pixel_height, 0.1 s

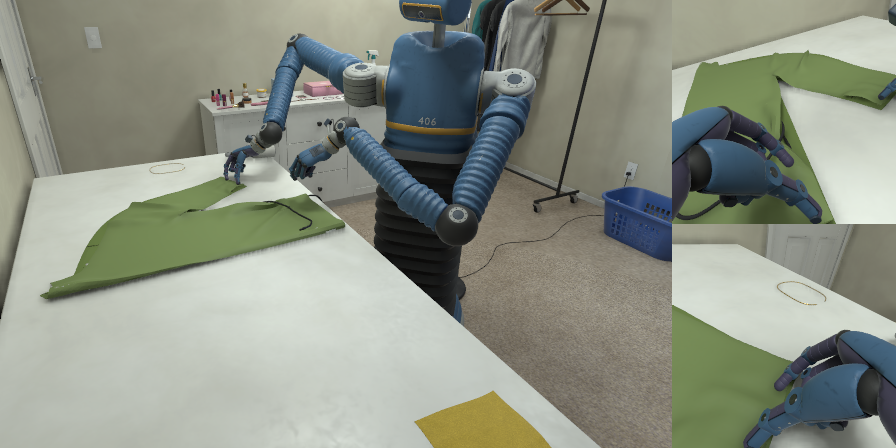R -398 662 1692, -32 85 -42, -79 0 61, 32, tips 15 6 144, 15 71 142, 6 34 77, -9 31 71. L -110 581 1519, -27 86 42, 84 0 54, 26, tips 16 -12 144, 15 -71 142, 6 -34 81, -9 -31 70. Camera 682, 0 45 89, 100 -1 0

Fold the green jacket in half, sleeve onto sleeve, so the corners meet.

R232178020500500500468t501536501i503471490m501500498r500500496 L302175102500500500501t499501499i500500500m500500500r500500500
